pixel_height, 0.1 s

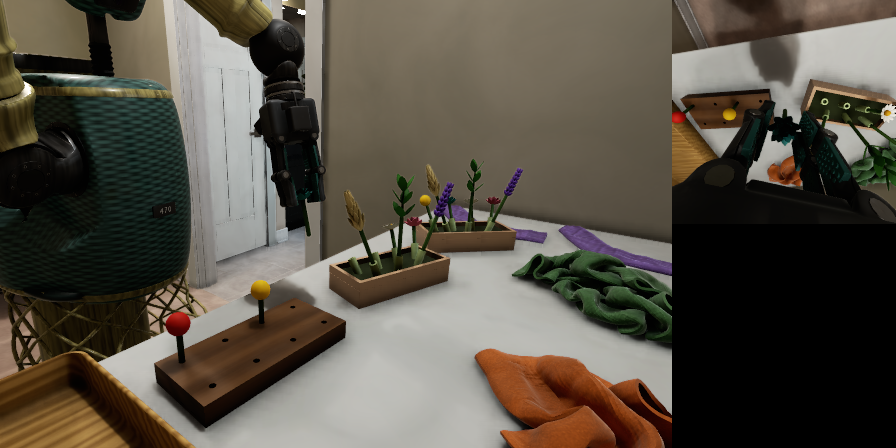R -54 143 643, 18 96 -20, 88 -6 48, 35. Camera 334, 1 29 96, 100 -2 0

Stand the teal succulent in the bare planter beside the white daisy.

R318189188496497497498
